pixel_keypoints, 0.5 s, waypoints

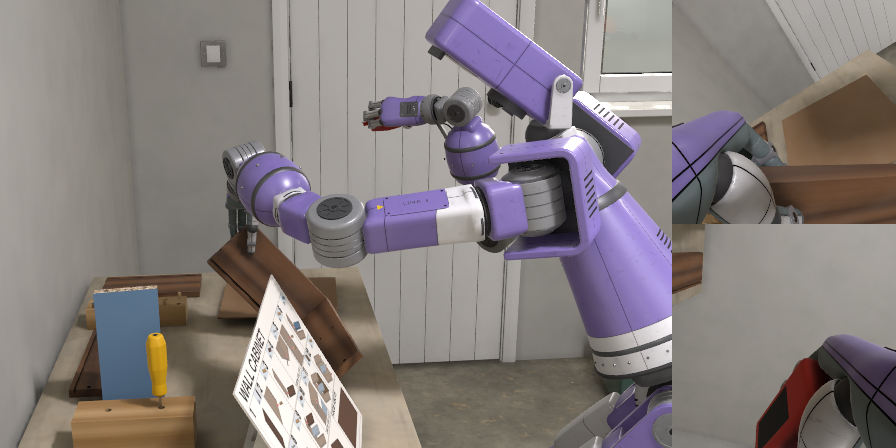R 106 -229 2105, -32 6 94, -95 -7 -32, 35, tips 3 22 122, 21 69 125, 5 75 126, -14 65 122. L -171 43 1833, 0 96 29, 21 29 -93, 11, tips 15 -34 125, 21 -59 125, 5 -60 125, -12 -59 121. Base. Camera 791, -1 -96 -29

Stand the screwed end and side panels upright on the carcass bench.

R566336500553351499537348501t509548478i499472488m499480493r502496499 L445430505451518509449514503t502481493i499508497m500505498r501503499
